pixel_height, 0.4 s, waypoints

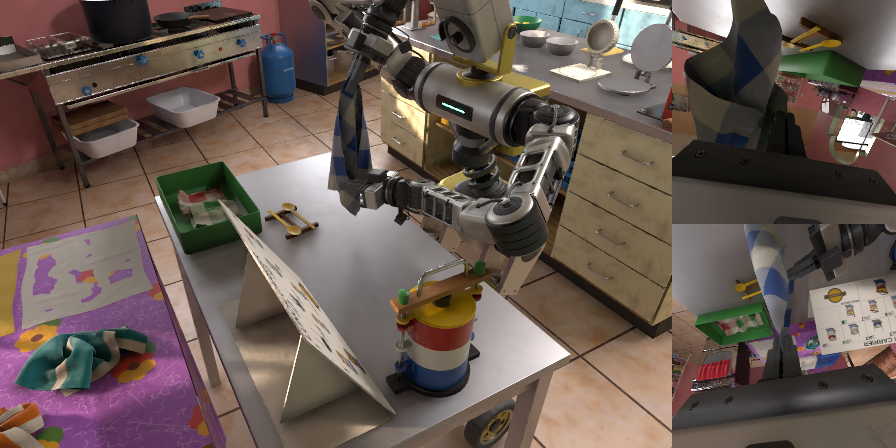R 18 376 1120, -45 86 -26, 50 0 -87, 2. L 4 599 1067, -80 17 58, -59 0 -81, 2. Base. Camera 757, -2 56 83, 100 4 0

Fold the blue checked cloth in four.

R349086382500497500499 L347184161500501500498
